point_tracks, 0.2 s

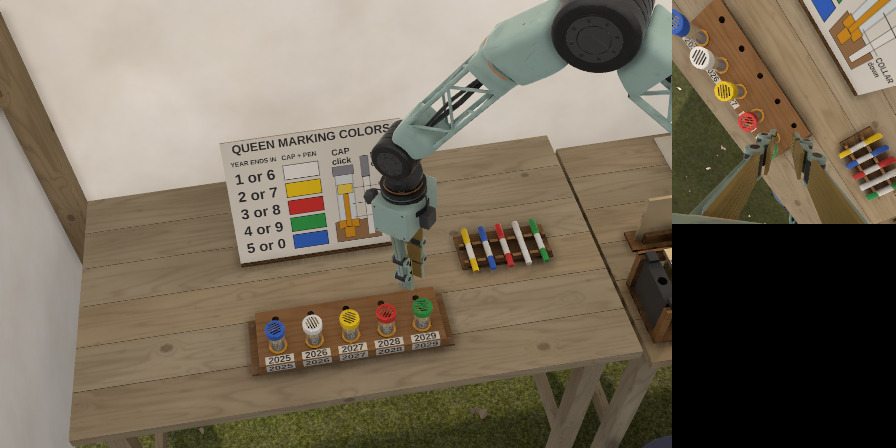R 160 105 1699, 12 71 69, 56 -62 54, 29. Base. Camera 1540, -6 -63 -77
0: (406.7, 232.4, 1.616)
1: (404.2, 279.5, 1.686)
2: (415.9, 264.5, 1.712)
base: (0.000, 0.000, 0.000)

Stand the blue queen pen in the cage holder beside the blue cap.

0: (417.8, 217.4, 1.656)
1: (416.2, 266.4, 1.719)
2: (430.3, 253.7, 1.743)
